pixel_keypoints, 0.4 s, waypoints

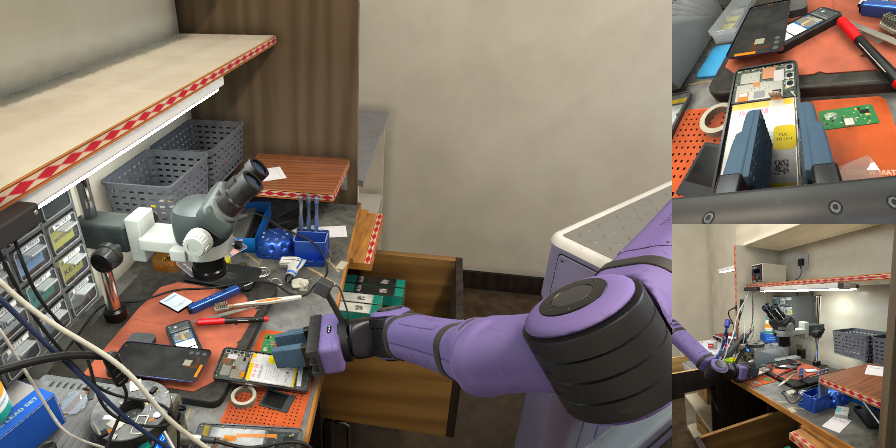R -89 211 881, -97 18 14, 4 -46 89, 24. Camera 646, -1 -88 -48

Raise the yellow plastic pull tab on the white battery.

R515663505444695504447674501
